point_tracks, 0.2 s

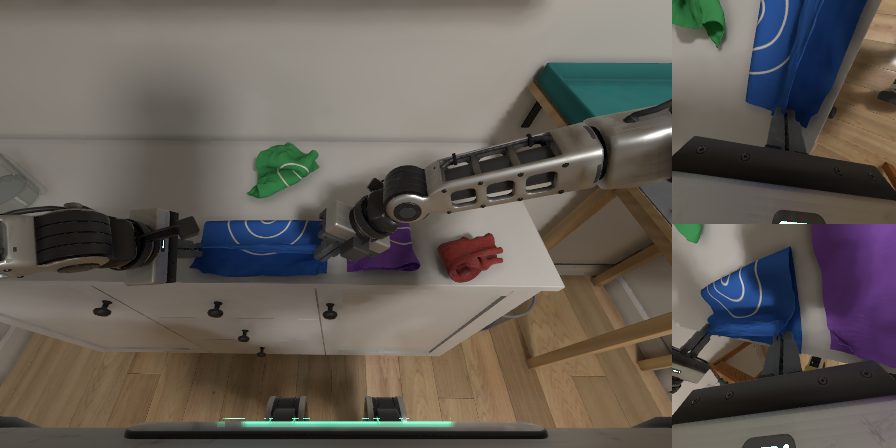R -25 55 514, -58 45 68, 81 35 47, 2. L -265 49 516, 13 15 98, 5 99 -16, 2. Base. Head 0 54. Camera 1286, 0 -58 -81
0: (363.4, 223.2, 0.433)
1: (316.4, 250.7, 0.509)
2: (326.3, 254.2, 0.519)
10: (139.7, 244.9, 0.399)
11: (192.6, 255.4, 0.514)
12: (192.9, 243.6, 0.518)
base: (0.000, 0.000, 0.000)
head: (0.000, 0.948)

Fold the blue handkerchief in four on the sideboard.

0: (363.2, 226.1, 0.433)
1: (317.1, 253.3, 0.510)
2: (326.1, 256.5, 0.519)
10: (139.2, 248.3, 0.399)
11: (191.8, 257.6, 0.515)
12: (192.2, 246.7, 0.518)
